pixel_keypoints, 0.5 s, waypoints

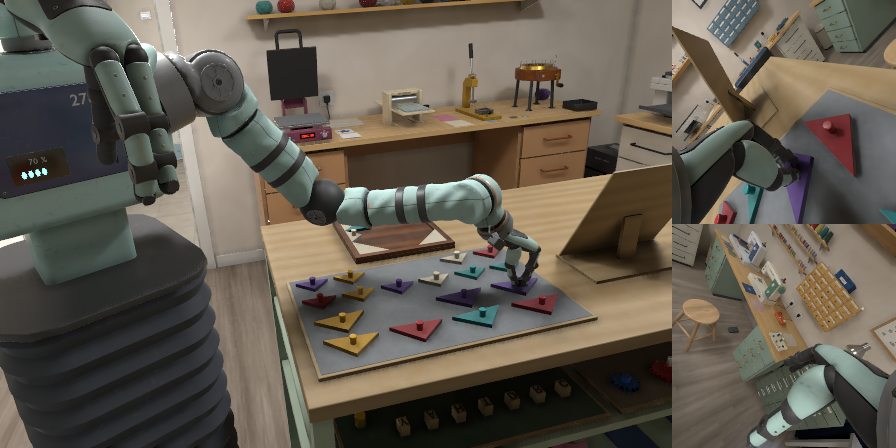R -132 -38 320, 6 92 39, 64 27 -72, 81, tips 13 -10 103, 18 89 104, 3 90 105. L 353 107 960, 7 92 39, -97 16 -21, 4, tips 12 -29 105, 20 -44 106, 5 -46 105. Base. Camera 522, -6 -92 -39

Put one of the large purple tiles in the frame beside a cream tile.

R247115500 L681469503671556504680554502t501494498i500500499m500502499 B500500500
